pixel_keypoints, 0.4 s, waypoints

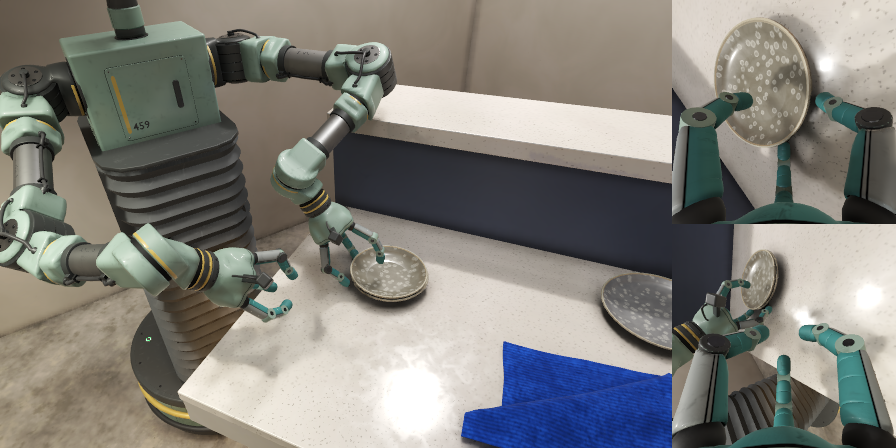R -93 109 761, 63 26 73, -52 84 15, 40, tips 0 -28 147, 24 14 147, -24 14 147. L 49 84 942, 55 76 35, -64 65 -41, 80, tips 0 48 147, 41 -24 147, -42 -24 147. Camera 653, -3 -81 -58

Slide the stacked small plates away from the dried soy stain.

R388575500t500500500i500500500m500500500 L510498487526590486556536492i500500500m500500500
